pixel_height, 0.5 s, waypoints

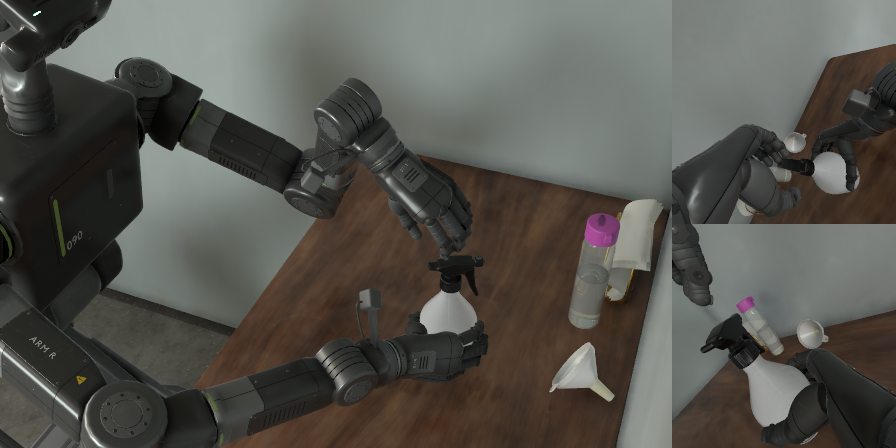R 134 924 879, 29 39 88, 95 0 -31, 79, tips 15 0 125, 21 94 126, 4 95 125, -13 92 122, -27 92 108. L 105 763 888, 26 95 16, -68 6 73, 43, tips 15 -18 124, 21 -76 125, 4 -76 125, -12 -77 122, -28 -79 109. Camera 990, -3 63 77, 100 4 0

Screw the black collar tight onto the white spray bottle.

R446323066500501501486t500533498i499483501m501490500r500496500l500501500 L441240232476412518501t500500500i500500500m500500500r500500500
